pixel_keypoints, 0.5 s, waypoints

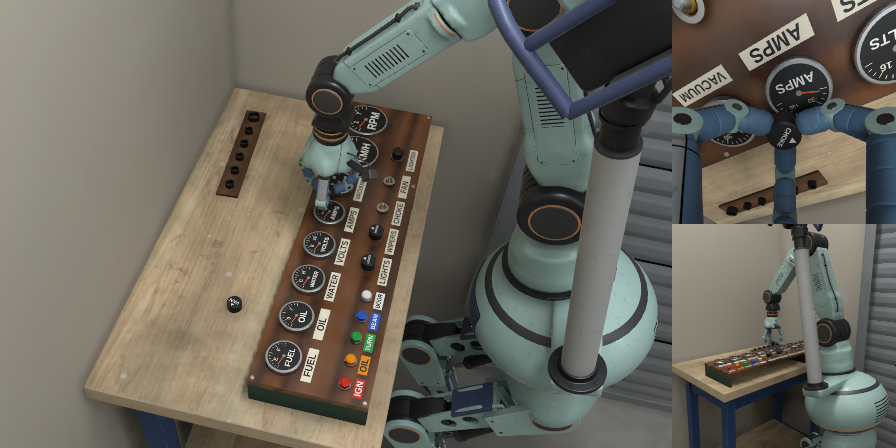R -17 -54 1361, -5 64 77, -95 22 -24, 20, tips 0 -18 132, 16 9 131, -14 10 131. Camera 1084, 5 -65 -75

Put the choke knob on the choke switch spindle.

R548386495550458491537454501t500520484i474485474m526484474
